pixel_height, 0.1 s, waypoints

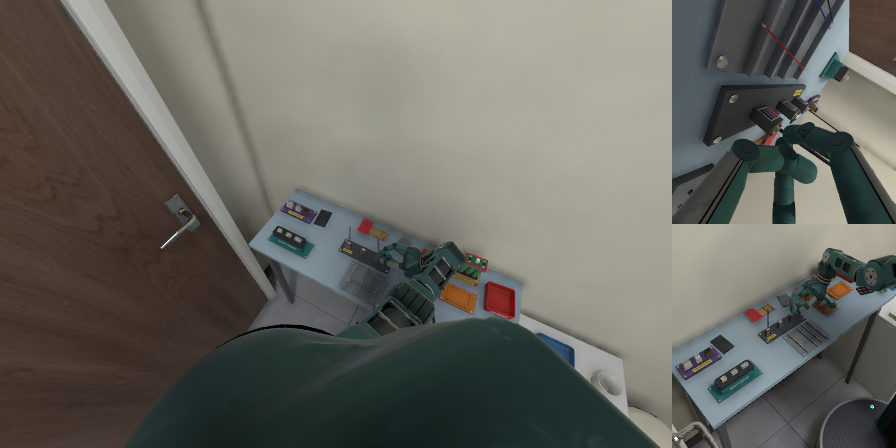R 163 769 402, -75 47 46, -40 -88 24, 8, tips 0 22 118, 7 4 151, -6 4 150. Base. Head -35 55. Camera 824, 0 82 57, 100 0 0

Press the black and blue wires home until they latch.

R381255054500501500509t500501499i505503501m493504503 B500500500 E503500
